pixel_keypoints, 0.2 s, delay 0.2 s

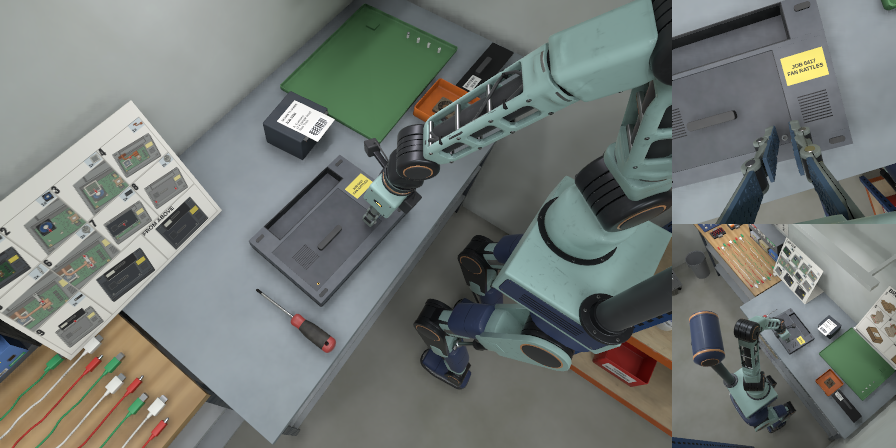R 82 -21 927, -16 31 94, 67 -67 33, 18. Base. Camera 884, 0 -45 -89

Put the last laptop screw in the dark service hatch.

R559393519 B500500500
